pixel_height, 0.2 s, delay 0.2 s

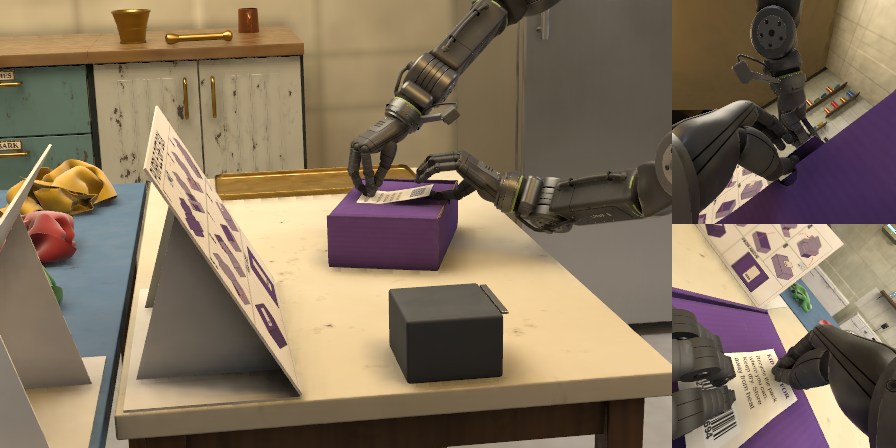R 45 405 1721, -12 99 -7, -87 -14 -47, 0, tips 10 38 104, 18 42 106, 3 44 105, -10 42 102, -23 44 92. L 129 395 1705, -90 38 22, 37 93 -9, 16, tips 13 -24 104, 18 -53 105, 4 -53 105, -10 -54 103, -23 -55 92. Base. Camera 497, -1 26 97, 100 3 0

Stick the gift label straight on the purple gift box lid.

R370192087500500500500t503506498i500496498m501498499r500500500l500500500 L446182106500500500512t499511501i500496500m500495500r500496500l500496500 B500500500
